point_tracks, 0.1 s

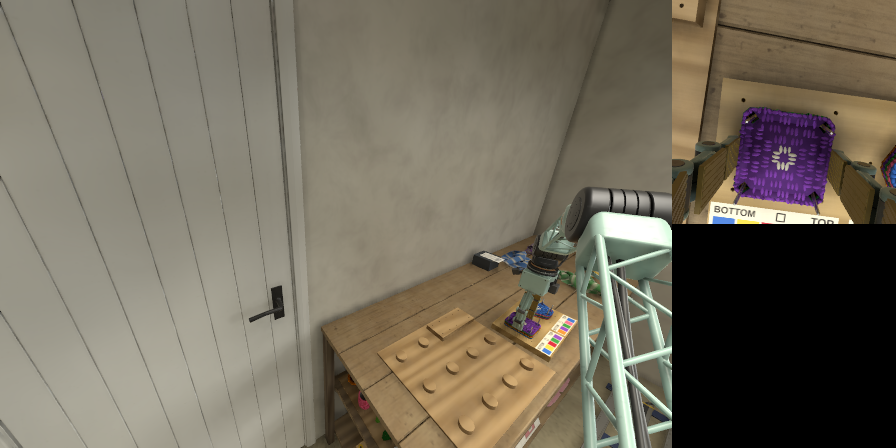R 800 405 955, 0 94 34, 84 -19 50, 98. Base. Camera 776, 0 -94 -34
0: (531.2, 294.7, 0.913)
1: (516.7, 323.7, 0.925)
2: (528.4, 312.6, 0.984)
base: (0.000, 0.000, 0.000)

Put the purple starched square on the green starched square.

0: (531.2, 294.9, 0.913)
1: (515.9, 324.6, 0.922)
2: (529.1, 312.2, 0.988)
